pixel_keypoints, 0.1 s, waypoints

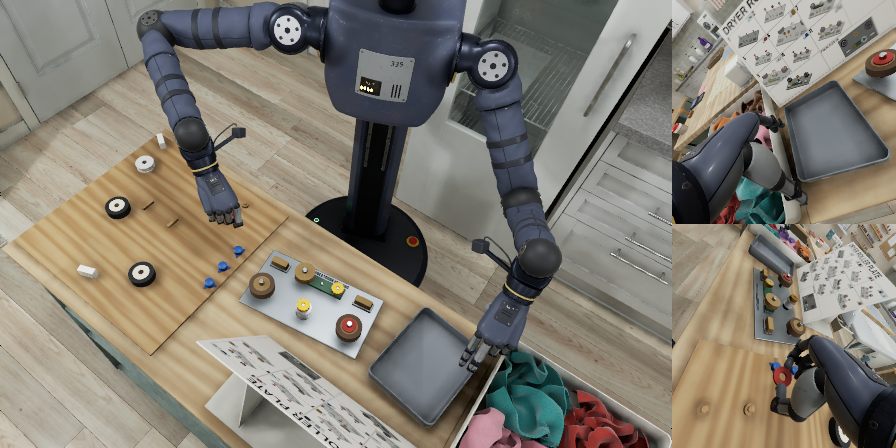R -252 -13 1207, -5 58 81, 54 70 -47, 14, tips 17 26 107, 18 66 108, 6 44 65, -10 42 57, -22 41 52. L 288 235 1022, -5 57 82, 54 -68 50, 96, tips 15 12 123, 24 -105 124, 6 -106 125, -10 -40 66, -21 -39 60. Base. Camera 1075, 5 -57 -82

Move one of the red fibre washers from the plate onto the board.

R382434539386476533390484540t500504498i501496498m500500500r500500500l501499501 L658635500652639500629708500t500500500i499500500m500500500r500500500l500500499
